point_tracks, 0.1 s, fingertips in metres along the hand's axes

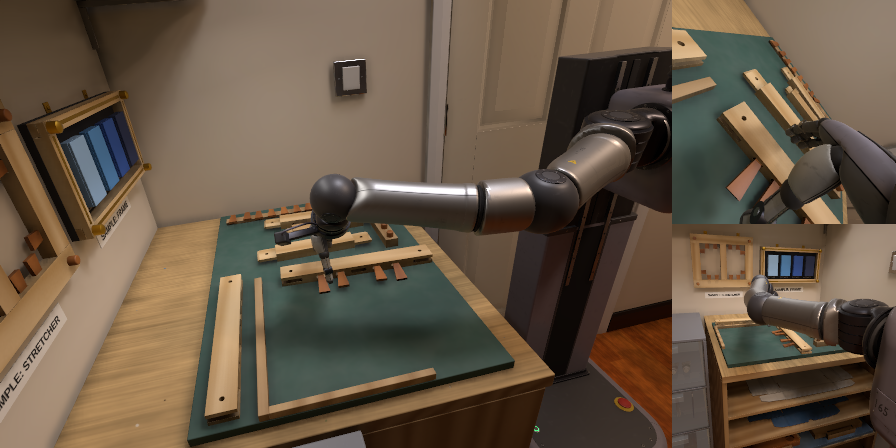R -24 72 705, 8 87 49, -22 -46 86, 81, tips 12 -16 100, 18 93 102, 3 93 104, -10 94 100. Base. Camera 449, -8 -88 -46
0: (316.2, 204.8, 0.646)
1: (327.9, 276.7, 0.662)
2: (317.7, 247.3, 0.748)
3 thumb: (0.012, -0.016, 0.100)
4 index: (0.018, 0.093, 0.102)
5 middle: (0.003, 0.093, 0.104)
6 ring: (-0.010, 0.094, 0.100)
base: (0.000, 0.000, 0.000)

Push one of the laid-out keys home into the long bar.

0: (313.2, 210.3, 0.650)
1: (323.1, 281.9, 0.666)
2: (316.1, 251.6, 0.753)
3 thumb: (0.012, -0.015, 0.100)
4 index: (0.018, 0.092, 0.101)
5 middle: (0.003, 0.094, 0.103)
